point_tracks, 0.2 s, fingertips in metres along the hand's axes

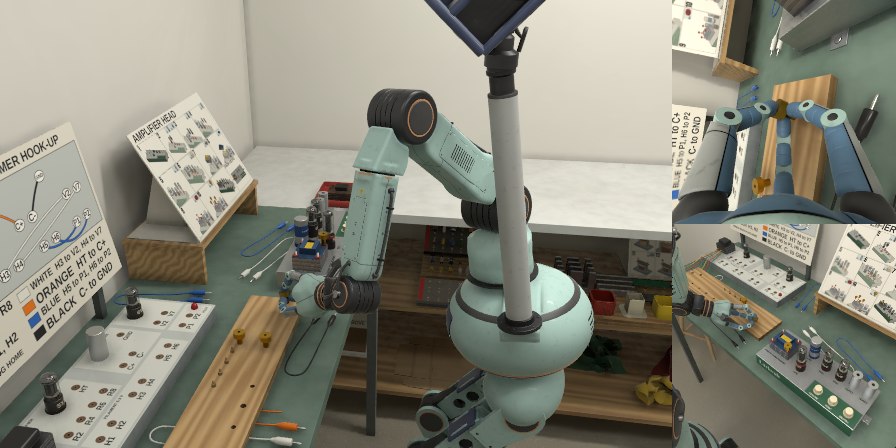R -107 160 1422, -57 10 81, 29 95 8, 11, tips 0 -17 147, 10 6 145, -11 6 145. Base. Camera 1668, -1 -91 -42
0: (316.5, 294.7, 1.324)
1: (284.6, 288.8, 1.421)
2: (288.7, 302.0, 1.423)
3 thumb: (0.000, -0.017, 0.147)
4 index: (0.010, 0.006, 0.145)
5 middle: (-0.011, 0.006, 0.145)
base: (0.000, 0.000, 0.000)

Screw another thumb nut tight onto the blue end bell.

0: (317.7, 297.8, 1.325)
1: (285.8, 291.2, 1.420)
2: (288.3, 299.7, 1.423)
3 thumb: (0.000, -0.006, 0.142)
4 index: (0.008, -0.001, 0.143)
5 middle: (-0.008, -0.001, 0.143)
